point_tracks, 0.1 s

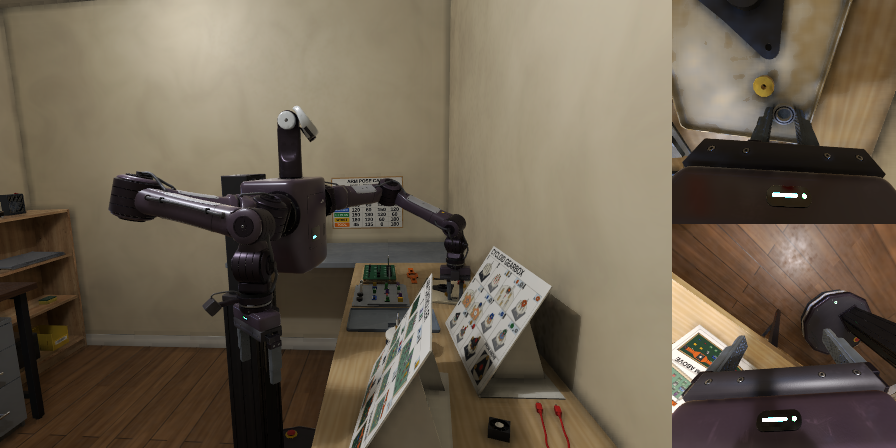R -154 285 809, 3 99 15, -65 -10 76, 110. L 459 282 1548, 3 99 15, 96 1 -29, 31. Base. Camera 545, -3 -99 -15
0: (254.9, 307.2, 0.791)
1: (275.9, 376.5, 0.760)
2: (243.4, 353.0, 0.858)
10: (454.3, 265.7, 1.530)
11: (460.8, 296.4, 1.541)
12: (447.1, 295.5, 1.556)
base: (0.000, 0.000, 0.000)

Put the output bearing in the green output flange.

10: (454.4, 262.9, 1.529)
11: (456.7, 293.3, 1.544)
12: (451.3, 293.0, 1.550)
